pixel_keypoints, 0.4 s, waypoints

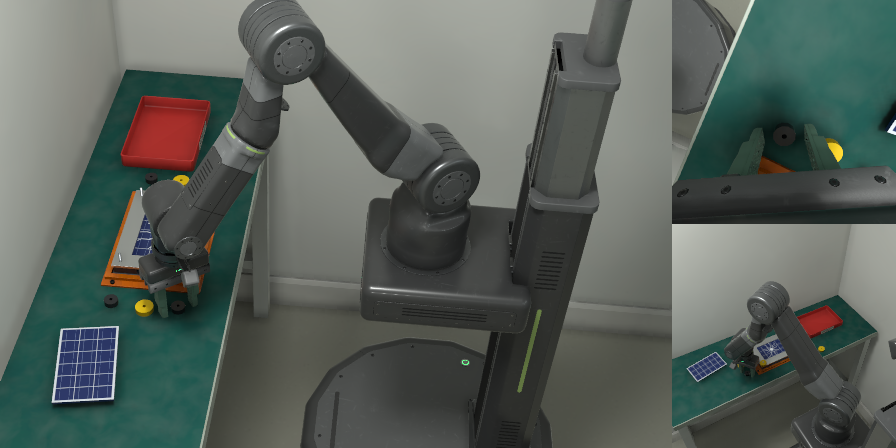R -278 141 1839, -4 74 67, -86 32 -40, 46. Base. Camera 1376, 4 -74 -68

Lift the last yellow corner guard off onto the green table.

R341491492363559492325575493 B500500500
